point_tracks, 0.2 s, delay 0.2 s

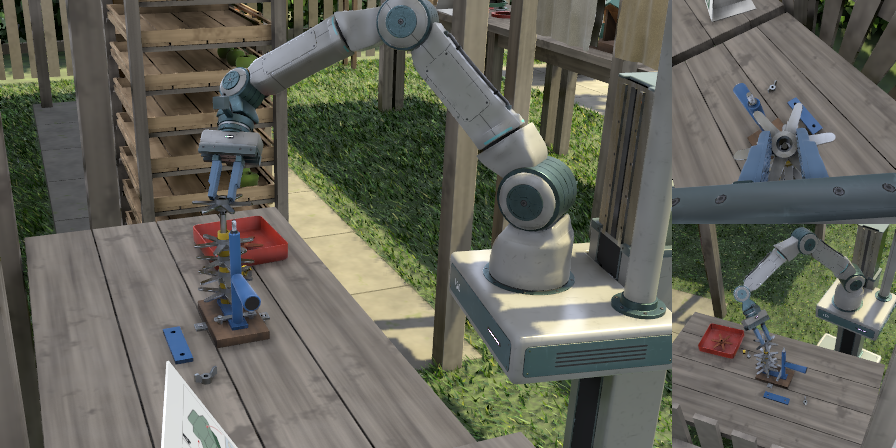R -211 -56 1568, -13 92 -38, -99 -7 16, 26. Camera 791, 1 -93 -38
0: (232.5, 135.6, 1.613)
1: (233.1, 193.4, 1.564)
2: (209.3, 191.7, 1.571)

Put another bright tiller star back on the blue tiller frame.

0: (233.2, 153.9, 1.626)
1: (231.6, 211.5, 1.578)
2: (212.7, 210.1, 1.584)
